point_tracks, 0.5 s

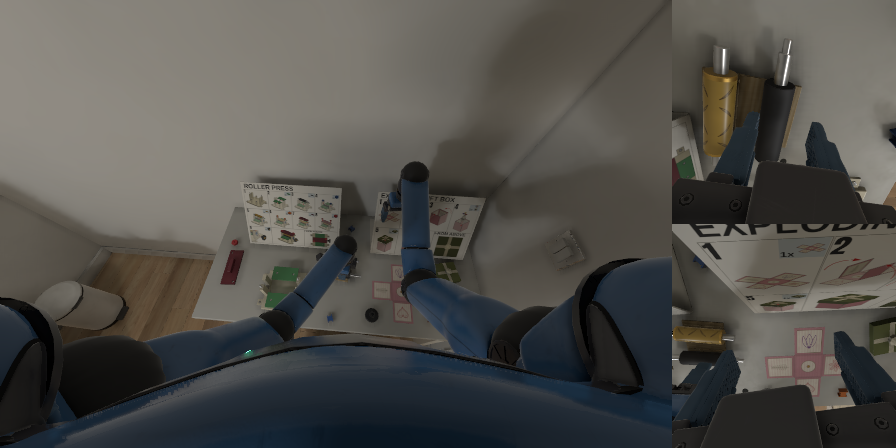R 230 -26 843, 0 53 85, 100 -5 3, 94. L 30 190 912, 0 53 85, -19 83 -52, 48. Base. Camera 956, 0 -53 -85
0: (404.3, 195.9, 0.742)
1: (381.0, 216.9, 0.842)
2: (410.9, 215.3, 0.845)
10: (343.4, 257.9, 0.810)
11: (340.9, 277.7, 0.894)
12: (343.7, 262.0, 0.930)
base: (0.000, 0.000, 0.000)

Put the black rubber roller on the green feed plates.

0: (404.2, 195.9, 0.741)
1: (380.9, 216.9, 0.841)
2: (410.8, 215.3, 0.845)
10: (346.6, 257.2, 0.818)
11: (343.9, 276.7, 0.902)
12: (346.8, 261.2, 0.937)
